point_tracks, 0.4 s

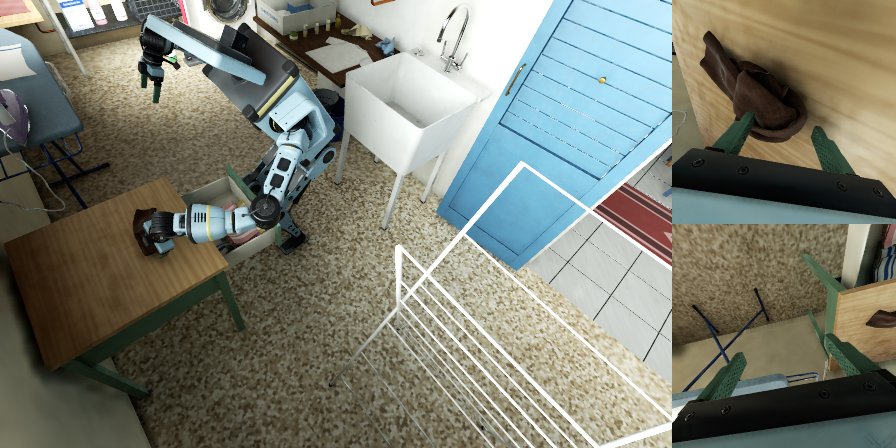R -754 -532 1337, -41 72 56, 63 67 -41, 110. L -641 73 1173, -55 33 77, 52 85 1, 80. Base. Camera 1806, 10 -58 -81
0: (151.7, 62.0, 1.271)
1: (142.4, 83.5, 1.364)
2: (155.2, 99.7, 1.311)
10: (159.0, 233.2, 1.080)
11: (161.7, 255.5, 1.173)
12: (146.9, 231.5, 1.172)
base: (0.000, 0.000, 0.000)

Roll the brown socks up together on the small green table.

10: (159.2, 234.3, 1.086)
11: (162.0, 256.3, 1.179)
12: (147.1, 232.4, 1.178)
